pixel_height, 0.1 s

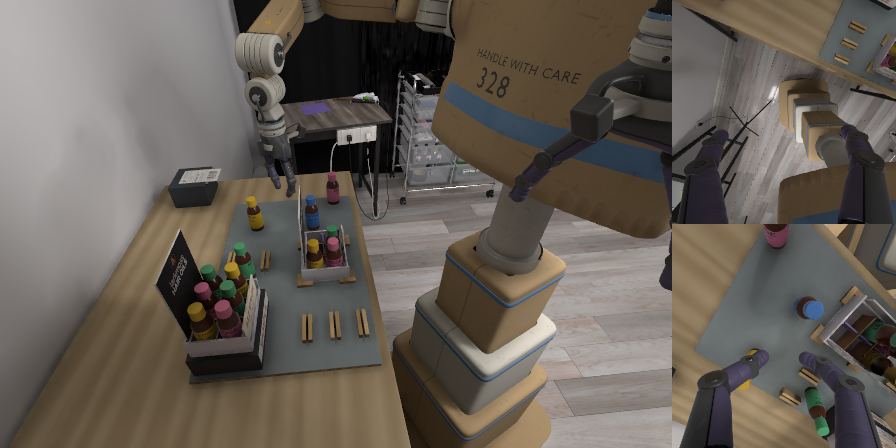R -153 448 706, 1 100 -1, 63 -1 -77, 34, tips 0 -25 146, 0 25 147. L 233 215 249, 0 100 0, -47 0 88, 126, tips 0 75 146, 0 -74 147. Base. Camera 591, -3 63 78, 100 4 0

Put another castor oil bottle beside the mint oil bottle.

R263187139500500501501t500500500i500500500 L585226376 B500500500
